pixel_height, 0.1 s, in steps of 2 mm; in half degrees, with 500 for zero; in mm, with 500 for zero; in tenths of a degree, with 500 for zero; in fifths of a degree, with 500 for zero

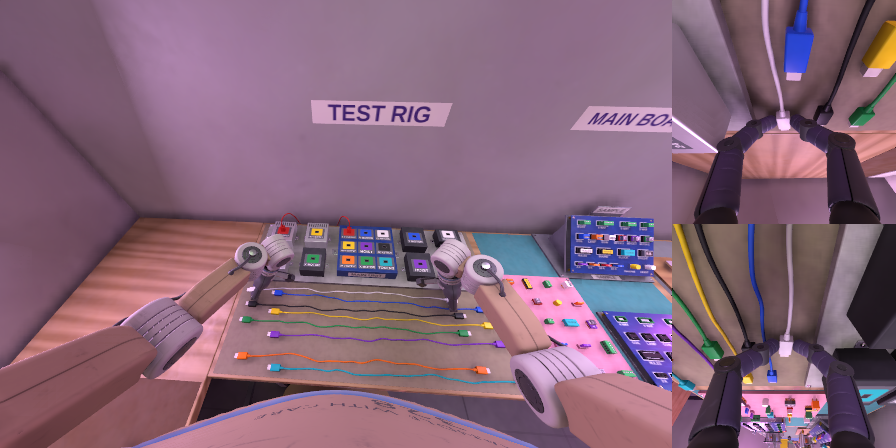R 351 672 287, 34 94 -4, 12 0 99, 14, tips 0 -13 146, 0 18 147. L -260 672 323, -47 88 0, 0 0 -100, 14, tips 0 15 146, 0 -16 147. Base. Head 0 48. Camera 1489, 0 75 67, 100 0 0

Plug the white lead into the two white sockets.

R449299408500500501486t500501500i500498500 L254288408500500500486t500494498i500510496 B500500500
